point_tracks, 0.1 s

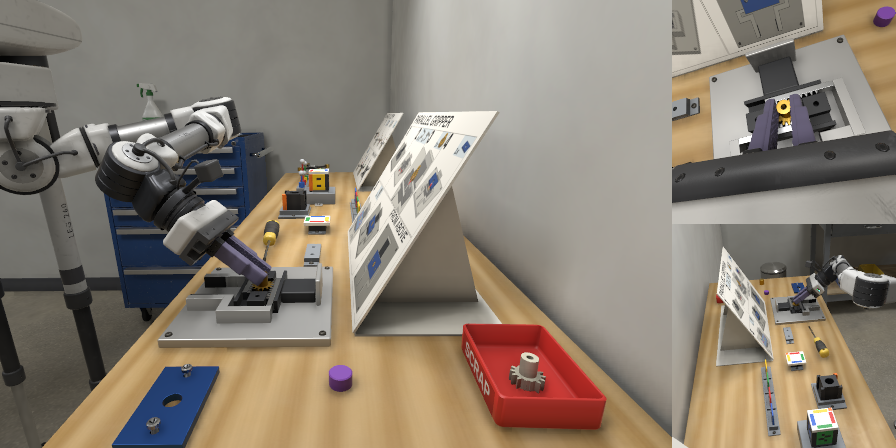R -110 68 541, 77 62 11, -9 27 -96, 15. Base. Camera 1065, -1 -96 -28
0: (189.1, 218.2, 0.529)
1: (261.1, 266.1, 0.558)
2: (254.2, 275.7, 0.525)
base: (0.000, 0.000, 0.000)

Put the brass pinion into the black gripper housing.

0: (189.5, 220.1, 0.529)
1: (259.9, 269.9, 0.552)
2: (256.0, 275.5, 0.533)
